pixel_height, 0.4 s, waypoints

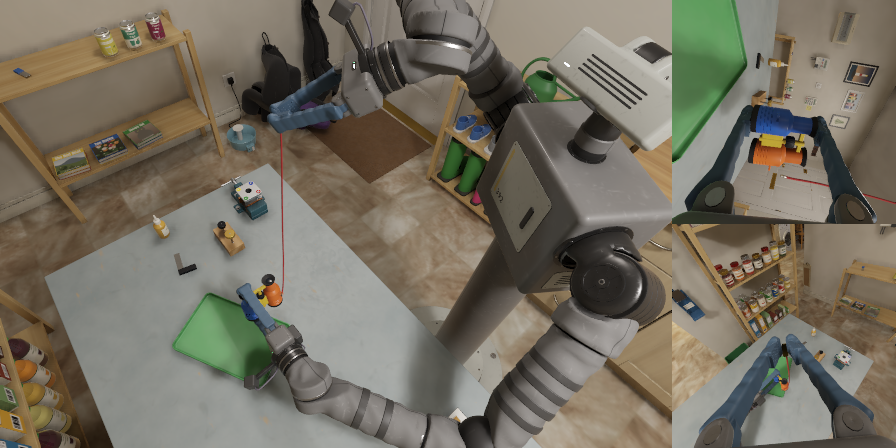R -78 389 492, -86 50 4, 4 0 100, 8. L -182 855 401, -61 14 78, -8 -99 11, 91. Camera 1003, 2 80 60, 100 -2 0

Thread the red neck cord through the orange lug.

R279117613500500500501 L253293148508502505491
